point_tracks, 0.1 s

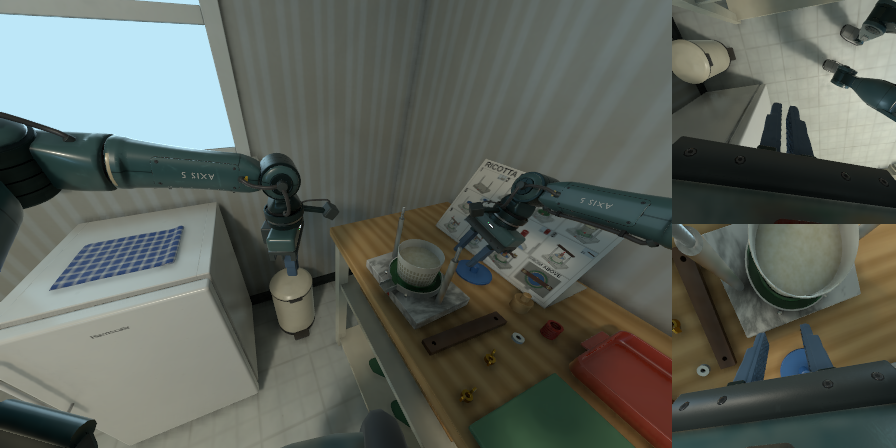R 336 80 581, -32 72 62, -27 -70 66, 40. L -93 93 482, 0 82 57, -1 57 -82, 8. Base. Head 10 34. Camera 1393, 0 -83 -57
0: (500.5, 220.4, 0.507)
1: (472.4, 263.2, 0.562)
2: (457.3, 245.0, 0.601)
10: (285.0, 220.3, 0.413)
11: (290.8, 271.3, 0.471)
12: (293.0, 261.8, 0.494)
base: (0.000, 0.000, 0.000)
head: (0.167, 0.600)

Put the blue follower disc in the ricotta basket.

0: (512.0, 229.0, 0.510)
1: (476.0, 266.2, 0.575)
2: (467.3, 247.2, 0.615)
10: (285.1, 220.2, 0.413)
11: (290.9, 271.3, 0.470)
12: (293.1, 261.5, 0.494)
